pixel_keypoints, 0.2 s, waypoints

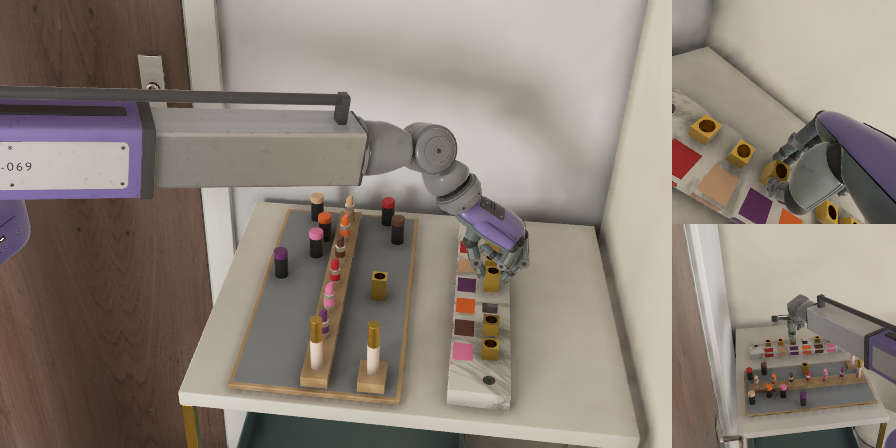R 234 68 1243, 0 84 55, 98 10 -16, 17, tips 15 30 122, 23 62 123, 6 62 123, -8 28 65, -17 31 56. Base. Camera 1619, 0 -83 -55

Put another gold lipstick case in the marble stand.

R665469502649570501664573503t501516495i499493498m500492497r500500499l500500500 B500500500
